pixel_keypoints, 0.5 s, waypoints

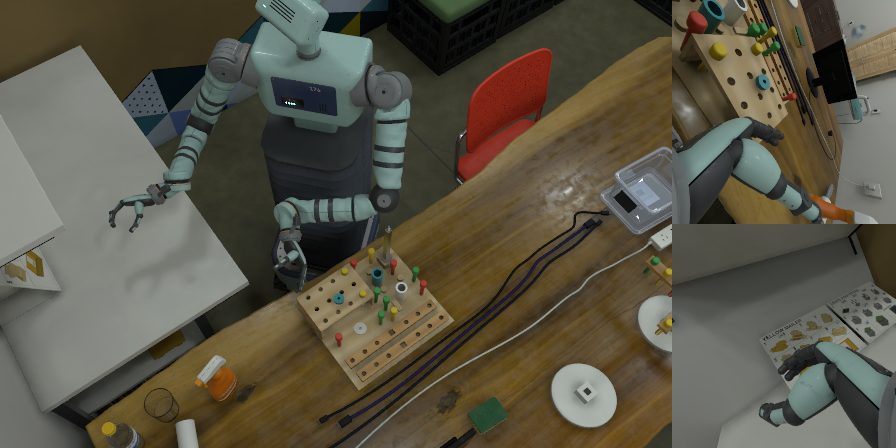R -607 6 1794, -27 93 -26, -96 -28 2, 42, tips 13 12 104, 18 67 105, 3 67 105. L -138 157 1805, -40 74 -53, -65 -64 -40, 81, tips 13 10 103, 18 -89 104, 3 -90 105. Base. Camera 1809, -3 -50 -87

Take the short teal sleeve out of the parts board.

R302445500299507500276496500i500500500m500500500 L479519510444557542473582512 B500500500
